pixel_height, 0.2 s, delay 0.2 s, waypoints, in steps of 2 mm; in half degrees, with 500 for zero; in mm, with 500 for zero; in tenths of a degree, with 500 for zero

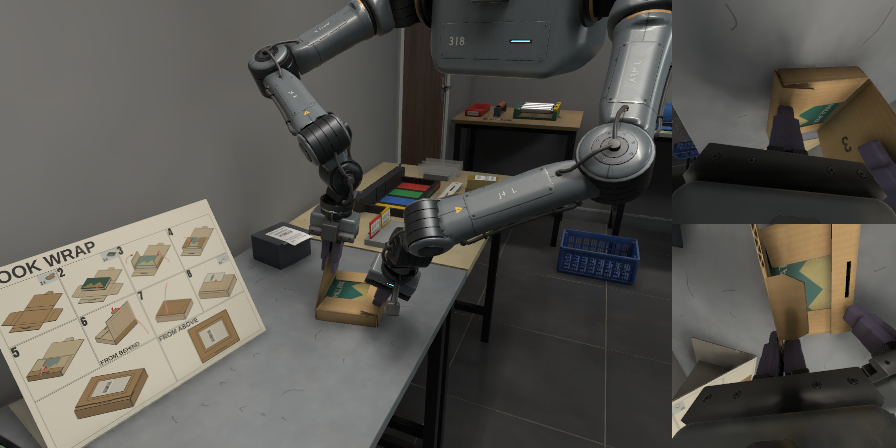R -24 473 912, -12 99 6, 96 14 -25, 9. L 80 542 883, -22 82 53, -90 -38 22, 0. Base. Camera 1392, -1 38 92, 100 2 0

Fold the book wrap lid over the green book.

R329265456498500494540 L380302418498500499501 B500500500
